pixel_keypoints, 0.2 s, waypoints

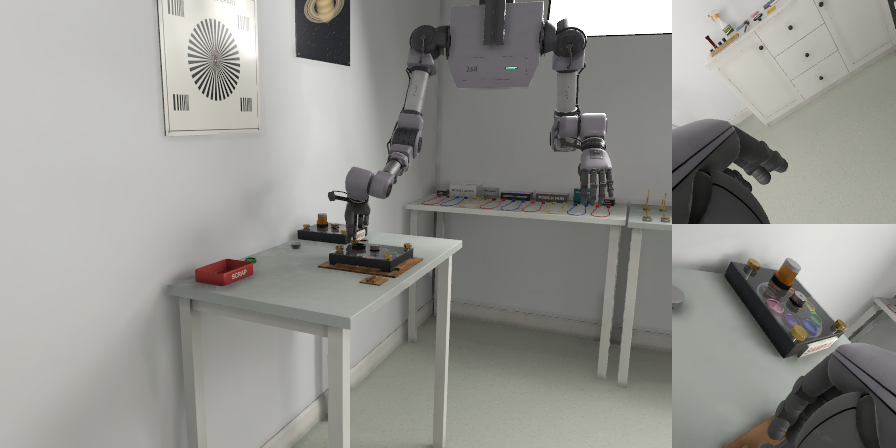R 50 43 1763, -1 98 21, -1 -21 98, 12, tips 23 39 121, 22 62 125, 5 69 126, -12 43 57, -28 40 52. L 700 -74 1551, 0 98 19, 31 -18 93, 96, tips 15 12 123, 26 -105 124, 5 -107 125, -16 -106 122, -40 -102 103. Base. Camera 434, 0 -98 -19

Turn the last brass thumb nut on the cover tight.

R517465499518524488516517507t485470503i501508501m500502500r500499505l500499505 L752395499746455499750463499t500500500m500500500r500500500 B500500500
